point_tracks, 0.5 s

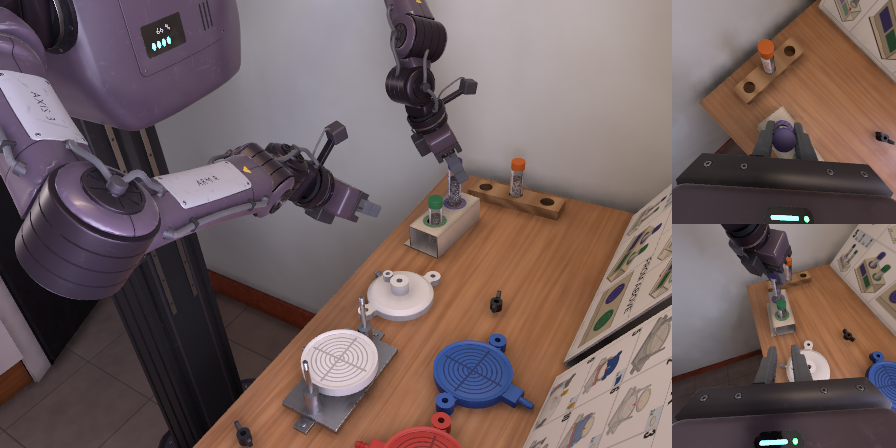R 50 -29 987, 63 20 75, 65 39 -65, 20. L 233 -100 1144, 51 66 55, 12 57 -81, 26. Base. Camera 737, -11 -80 -58
0: (318.1, 187.6, 0.897)
1: (357.4, 201.0, 1.000)
2: (374.1, 209.9, 0.974)
10: (430.9, 122.8, 1.078)
11: (461.2, 176.6, 1.125)
12: (454.2, 164.4, 1.162)
base: (0.000, 0.000, 0.000)

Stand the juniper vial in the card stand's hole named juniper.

0: (317.8, 187.4, 0.897)
1: (357.2, 200.8, 1.000)
2: (373.9, 209.7, 0.974)
10: (431.3, 144.3, 1.104)
11: (460.7, 195.6, 1.152)
12: (454.4, 184.0, 1.187)
